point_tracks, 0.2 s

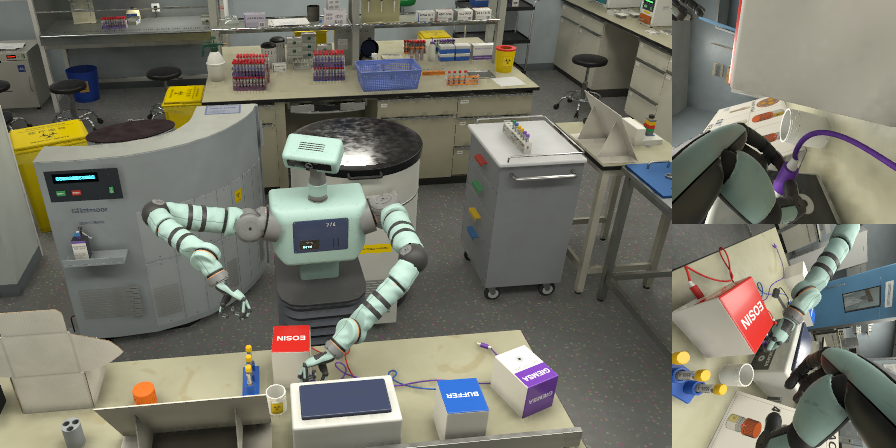R -300 282 1864, -8 100 4, 98 9 -18, 19, tips 14 17 90, 14 62 92, 5 36 62. L -73 479 1861, -12 99 1, 97 11 21, 5, tips 15 -26 90, 15 -49 91, 5 -38 52. Base. Camera 1427, -1 -87 -50
0: (236.0, 278.6, 1.859)
1: (226.5, 318.4, 1.868)
2: (239.1, 319.9, 1.861)
3: (0.014, 0.017, 0.090)
4: (0.014, 0.062, 0.092)
5: (0.005, 0.036, 0.062)
10: (314.9, 345.8, 1.859)
11: (314.3, 386.5, 1.863)
12: (306.0, 386.0, 1.858)
13: (0.015, -0.026, 0.090)
14: (0.015, -0.049, 0.091)
15: (0.005, -0.038, 0.052)
base: (0.000, 0.000, 0.000)

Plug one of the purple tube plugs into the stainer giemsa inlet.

0: (236.0, 278.6, 1.859)
1: (226.5, 318.4, 1.867)
2: (239.1, 319.9, 1.860)
10: (313.2, 354.8, 1.864)
11: (311.7, 394.9, 1.873)
12: (305.1, 394.6, 1.868)
13: (0.017, -0.040, 0.084)
14: (0.018, -0.035, 0.082)
15: (0.005, -0.038, 0.051)
